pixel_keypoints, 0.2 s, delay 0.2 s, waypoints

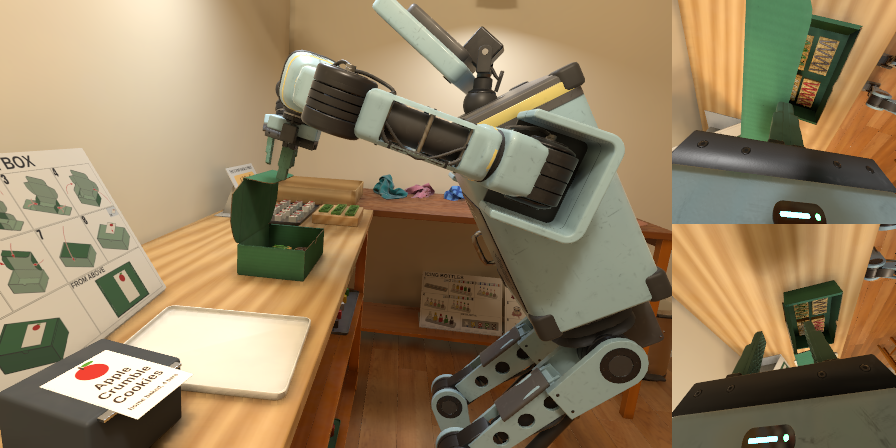R -151 -172 1183, -13 98 -11, 98 12 -15, 54. L -122 -113 986, -29 93 25, 94 32 -9, 0. Base. Camera 326, 5 -98 -22

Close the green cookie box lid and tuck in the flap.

R450341500431402499457406500 L457356504447435503439431503 B500500500
